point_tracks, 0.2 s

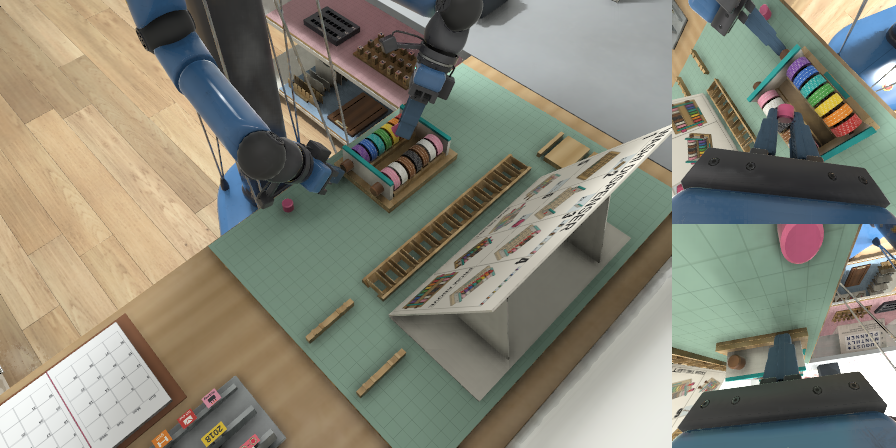R -1 -94 1004, 51 5 86, -67 -60 43, 0. L 128 -177 968, -33 79 52, 15 -49 86, 21. Base. Camera 832, -5 -55 -83
0: (298.6, 164.6, 0.901)
1: (337.7, 176.6, 1.000)
2: (330.7, 170.8, 1.009)
10: (431.4, 65.6, 0.906)
11: (404.5, 123.4, 0.986)
12: (403.7, 130.9, 0.951)
base: (0.000, 0.000, 0.000)

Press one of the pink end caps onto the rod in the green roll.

0: (298.6, 164.6, 0.901)
1: (337.8, 176.7, 1.000)
2: (330.8, 170.9, 1.009)
10: (440.8, 56.7, 0.923)
11: (409.3, 114.9, 0.991)
12: (410.6, 118.7, 0.974)
